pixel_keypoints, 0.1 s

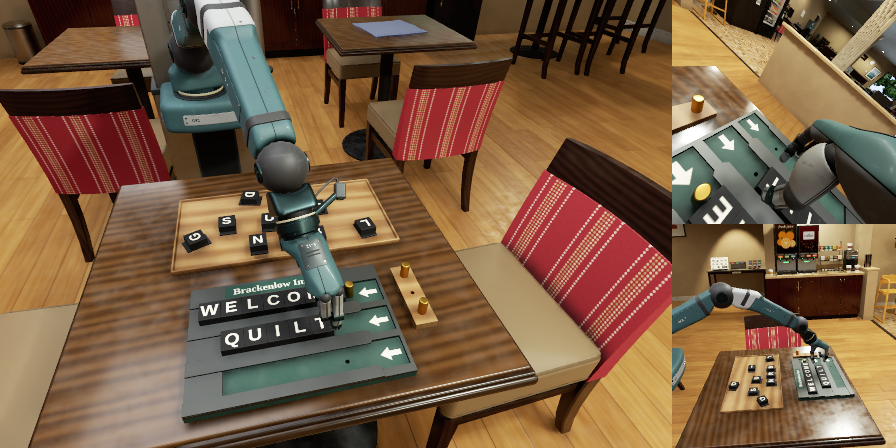R -13 137 646, 5 74 67, 35 61 -71, 25, tips 16 18 125, 15 75 125, 6 43 70. Camera 1328, 1 -78 -62

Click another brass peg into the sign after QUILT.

R508535503509601498519627506t499506500i500495500m500500504
